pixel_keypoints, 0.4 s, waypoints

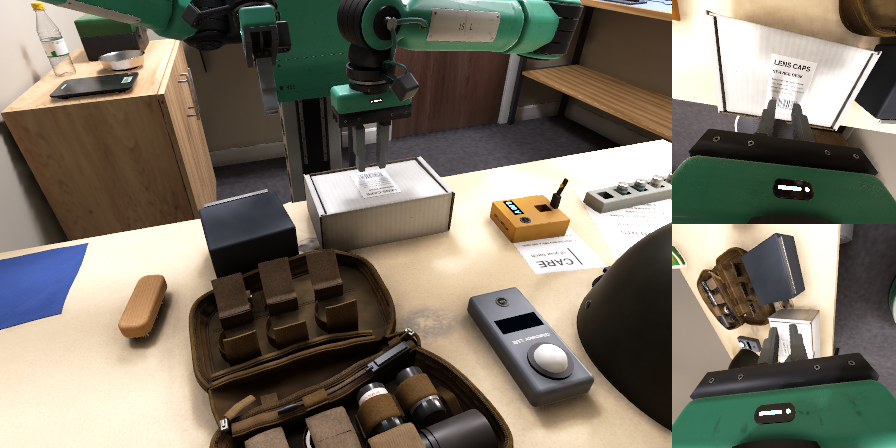R -98 -179 619, 16 98 10, -18 -7 98, 16. L 56 -101 665, 5 81 58, -97 18 -17, 24. Base. Camera 406, -5 -81 -58

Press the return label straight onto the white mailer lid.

R420199500435313466433329530 L537252465511377463561366474
